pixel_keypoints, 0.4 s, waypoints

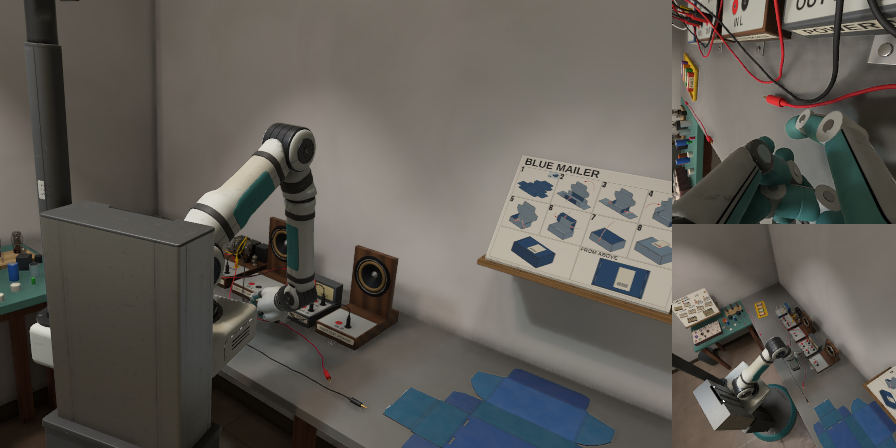R -233 260 1539, -55 30 78, -24 83 -49, 27, tips 0 24 109, 15 -5 147, -16 -18 81, -9 13 147, -16 -5 147. Base. Camera 787, 9 -95 -30

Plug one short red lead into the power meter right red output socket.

R438616508423614509417639506t500505491i499500499m503502511r500500499l500500500 B500500500
